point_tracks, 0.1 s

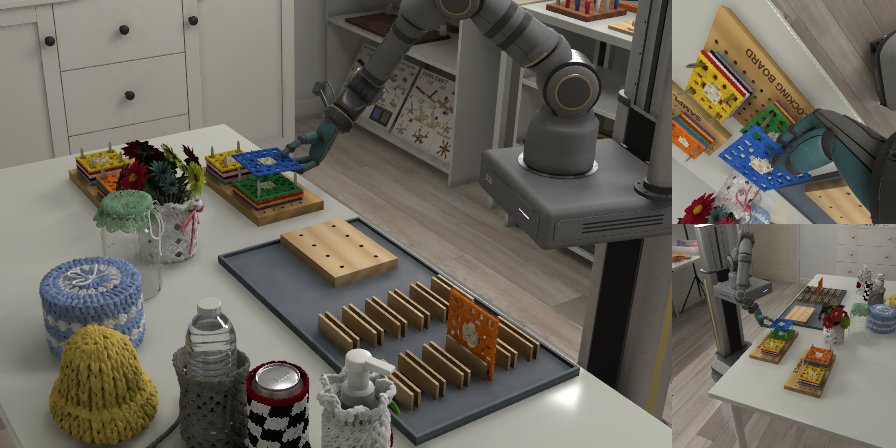R -99 -130 1884, -84 30 -46, 5 87 48, 2, tips 13 31 104, 19 45 105, 3 46 105. Base. Camera 828, 1 -89 -45
0: (335.5, 141.2, 1.939)
1: (284.2, 151.8, 1.879)
2: (285.0, 162.1, 1.889)
3: (0.013, 0.031, 0.104)
4: (0.019, 0.045, 0.105)
5: (0.003, 0.046, 0.105)
base: (0.000, 0.000, 0.000)

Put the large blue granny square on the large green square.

0: (335.4, 141.1, 1.939)
1: (284.2, 152.9, 1.880)
2: (285.1, 162.1, 1.890)
3: (0.014, 0.038, 0.102)
4: (0.018, 0.040, 0.103)
5: (0.003, 0.044, 0.104)
